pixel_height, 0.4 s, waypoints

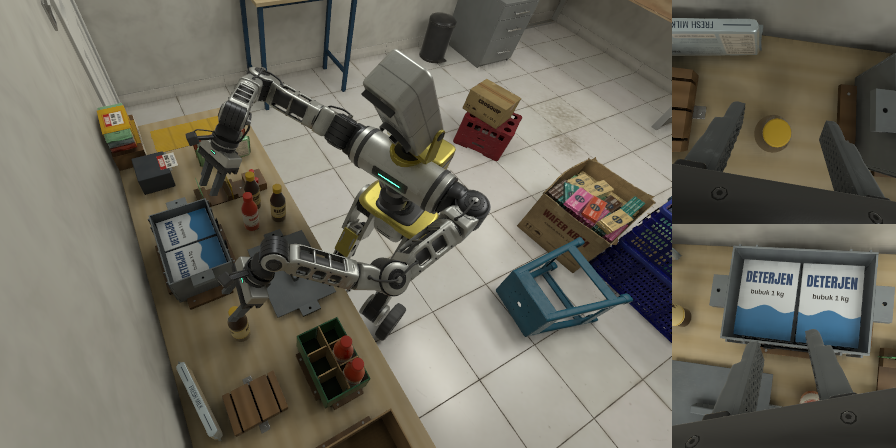R -274 772 662, -36 85 -38, -72 1 69, 37. L -178 853 363, -52 83 -21, -37 0 93, 65. Base. Camera 1067, 7 81 59, 100 -9 0

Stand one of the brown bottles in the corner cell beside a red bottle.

R208186295 L233313152 B500500500
